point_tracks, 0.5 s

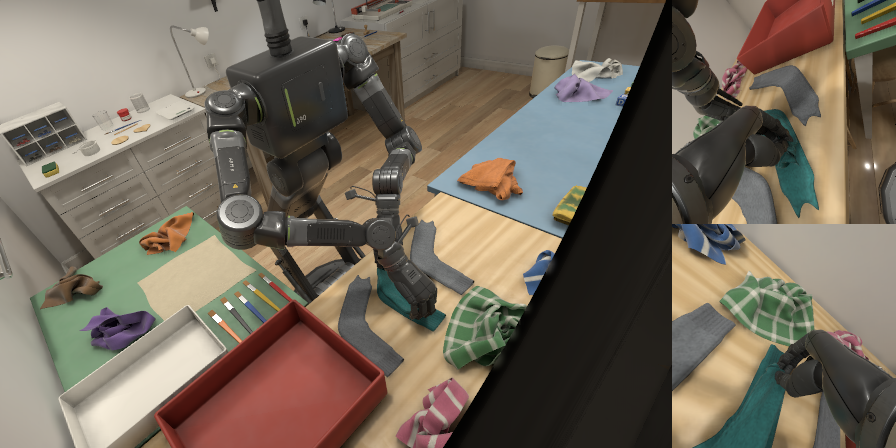R 207 200 941, 17 75 64, 67 39 -63, 0, tips 16 41 123, 21 56 125, 4 56 125, -12 51 122, -27 53 109. L 134 104 1074, 17 75 64, 20 -66 72, 0, tips 14 -55 119, 23 -59 126, 3 -56 126, -12 -49 122, -28 -51 109. Base. Camera 1619, -17 -75 -64
0: (418.9, 272.4, 0.864)
1: (417.0, 303.2, 0.947)
2: (423.7, 307.5, 0.935)
3: (0.016, 0.041, 0.123)
4: (0.021, 0.056, 0.125)
5: (0.004, 0.056, 0.125)
6: (-0.012, 0.051, 0.122)
7: (-0.027, 0.053, 0.109)
10: (379.1, 228.3, 0.997)
11: (383.6, 257.8, 1.081)
12: (382.8, 263.1, 1.066)
13: (0.014, -0.055, 0.119)
14: (0.023, -0.059, 0.126)
15: (0.003, -0.056, 0.126)
16: (-0.012, -0.049, 0.122)
17: (-0.028, -0.051, 0.109)
base: (0.000, 0.000, 0.000)

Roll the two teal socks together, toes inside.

0: (421.8, 272.8, 0.872)
1: (419.6, 303.4, 0.955)
2: (426.4, 307.7, 0.942)
3: (0.017, 0.051, 0.119)
4: (0.020, 0.048, 0.122)
5: (0.004, 0.052, 0.124)
7: (-0.027, 0.052, 0.109)
10: (381.9, 229.0, 1.004)
11: (386.1, 258.3, 1.088)
12: (385.4, 263.5, 1.073)
13: (0.020, -0.077, 0.105)
14: (0.019, -0.035, 0.115)
15: (0.005, -0.044, 0.120)
17: (-0.027, -0.052, 0.109)
